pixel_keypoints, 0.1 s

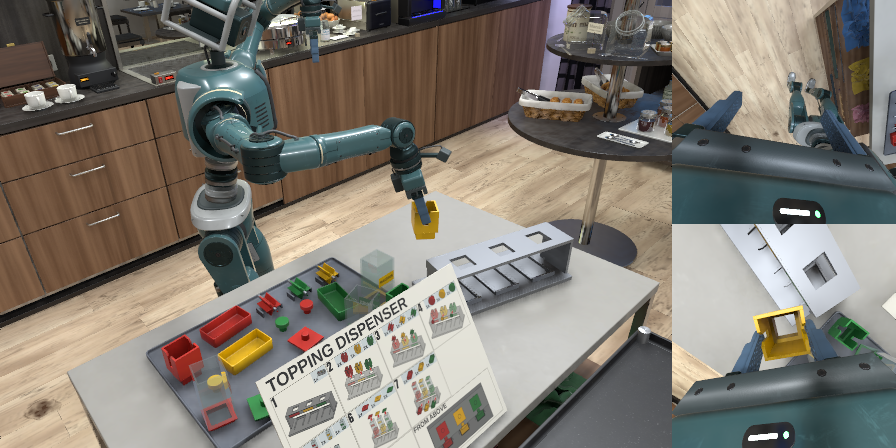R 205 -29 1262, 35 81 48, 1 51 -86, 56. L -70 -554 1756, 6 86 50, 9 50 -86, 110. Base. Camera 831, -6 -86 -50

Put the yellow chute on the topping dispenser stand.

R578419461587475464597495467 L475188500
